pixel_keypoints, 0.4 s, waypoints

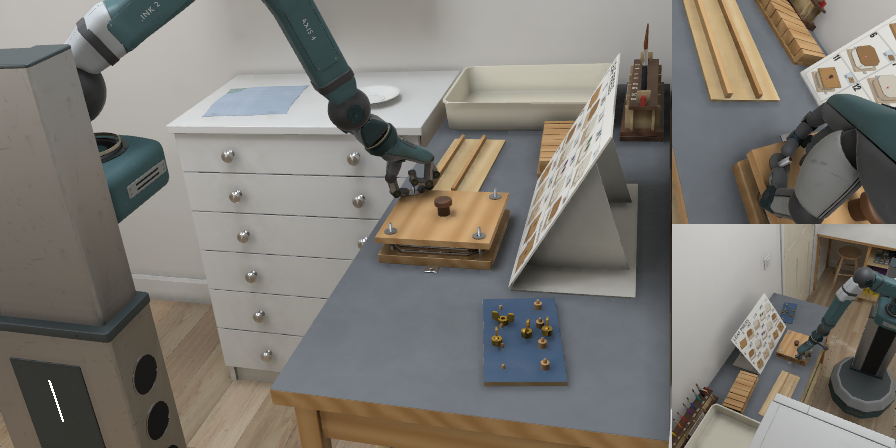R 150 -53 1574, 11 88 47, 95 -23 20, 7, tips 17 31 106, 18 62 108, 6 44 65. Base. Camera 711, -12 -89 -44

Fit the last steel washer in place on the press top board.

R572370500569460499584454500t500495500i500505500m500500500 B500500500
